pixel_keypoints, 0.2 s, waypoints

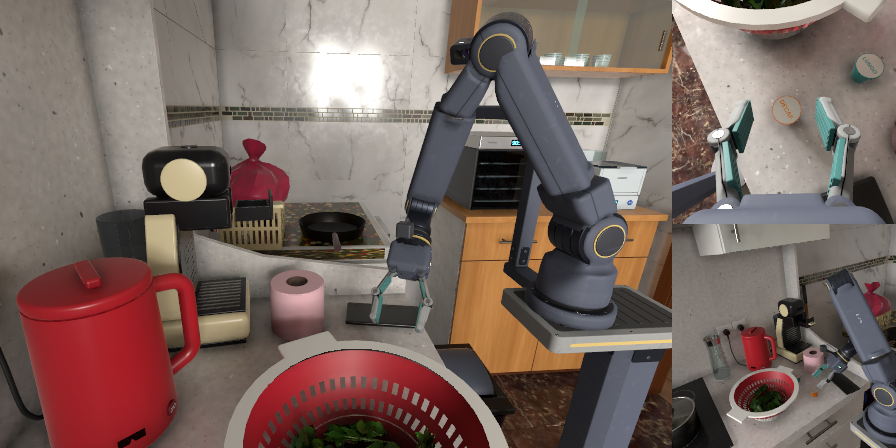R 101 157 583, -28 85 -45, -93 -13 34, 62. Camera 412, 2 -95 -31

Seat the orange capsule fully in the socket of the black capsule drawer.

R573545500585650501536634500
